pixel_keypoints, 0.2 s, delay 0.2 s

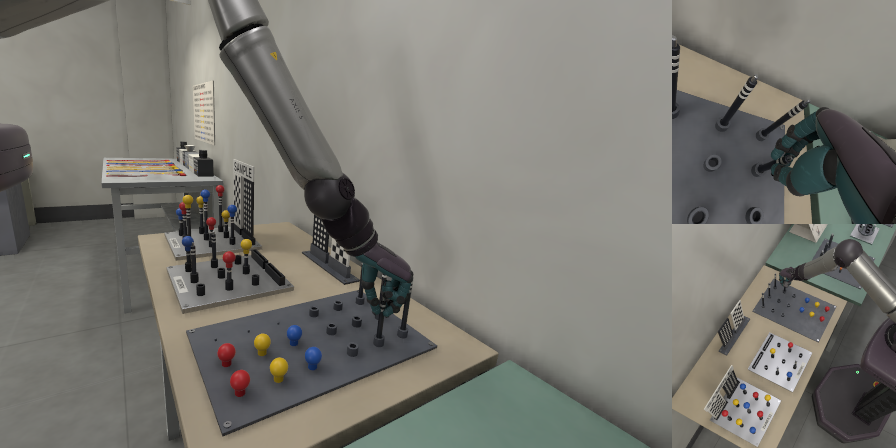R 82 150 612, -7 96 27, 97 1 23, 2, tips 15 38 124, 23 55 125, 6 54 125, -10 40 60, -21 39 55. Base. Camera 1208, 8 -96 -27

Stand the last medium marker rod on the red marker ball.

R548499495536595496545594494t500503499i500498499m500497499r500502500l500501500 B500500500
